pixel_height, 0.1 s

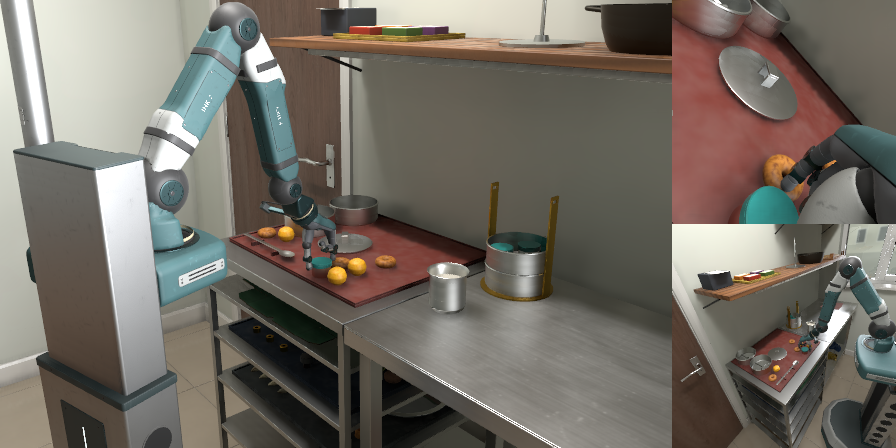R -45 589 1482, 2 100 -2, 70 0 71, 43, tips 15 7 125, 15 86 125, 6 44 74. Base. Camera 636, -1 32 95, 100 2 0

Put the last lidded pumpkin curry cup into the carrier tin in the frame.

R320259047500500500496t500504500i500495500m500500500 B500500500
